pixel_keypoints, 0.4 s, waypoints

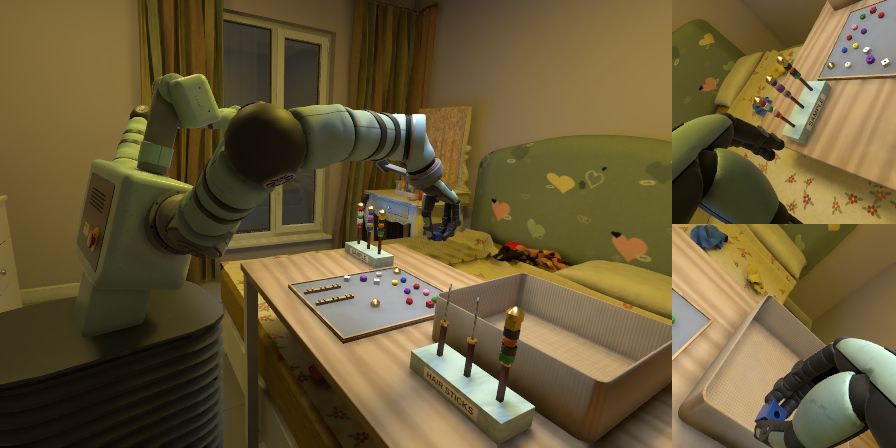R 196 19 693, -6 97 23, 93 -3 35, 11, tips 13 25 104, 18 49 106, 4 50 106. L -246 -180 1257, -5 97 23, -100 -4 -5, 81, tips 13 10 103, 18 -89 104, 3 -90 105. Base. Camera 1209, 5 -97 -23

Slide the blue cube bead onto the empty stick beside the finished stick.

R648443341633551347640549349t501512497i500493497m500496498 L430370500415422500444423500 B500500499
